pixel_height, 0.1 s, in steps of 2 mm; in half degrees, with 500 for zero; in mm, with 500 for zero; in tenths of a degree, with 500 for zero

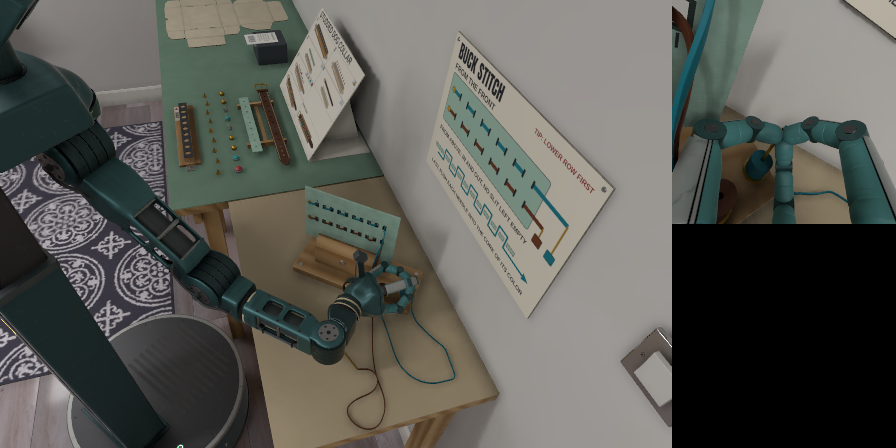R 203 811 579, 91 7 40, 40 0 -92, 1, tips 0 -11 137, 7 4 137, -7 4 137. Base. Camera 889, 3 74 67, 100 -4 0

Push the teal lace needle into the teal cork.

R412282036500500500499t500505497i495497495m505497496 B500500500
